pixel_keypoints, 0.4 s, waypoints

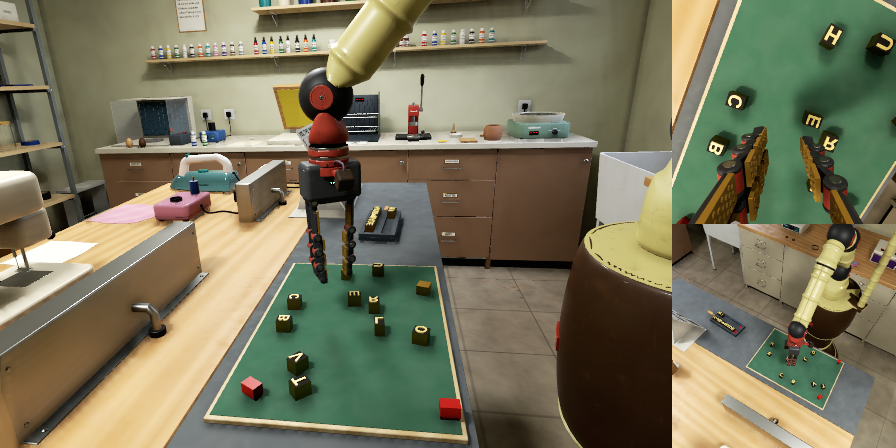R -4 70 736, 4 95 32, 94 -14 30, 35. Base. Camera 400, -4 -95 -32

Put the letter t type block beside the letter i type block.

R459516291446644292482627311 B500500500
